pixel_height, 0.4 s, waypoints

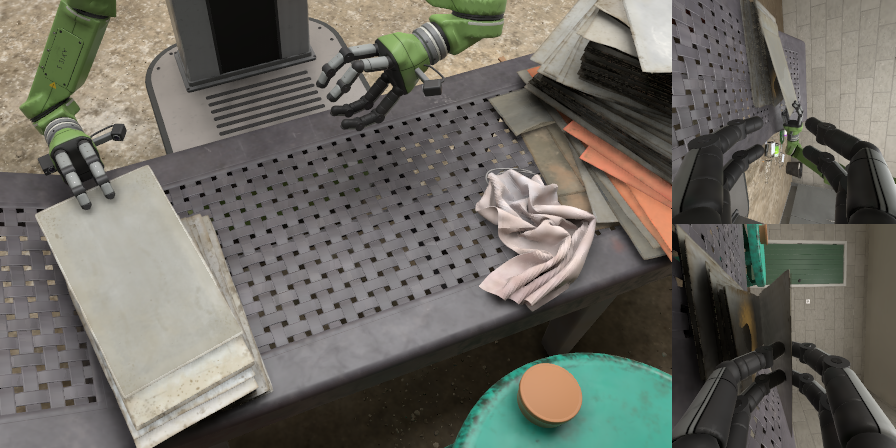R -358 790 584, 53 -9 -84, -5 -100 8, 0, tips 18 -6 145, 18 6 146, -18 6 146, -18 -6 145. L 1 713 710, -85 29 -45, -31 -95 -2, 46, tips 19 31 146, 18 -31 146, -18 -31 147, -18 31 147. Camera 897, 0 83 56, 100 0 0

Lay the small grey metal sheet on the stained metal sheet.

R104211070521500514500t500527482i500458466m500458466r500540470 L337101184500500500500t500500500i500499500m500499500r500499500
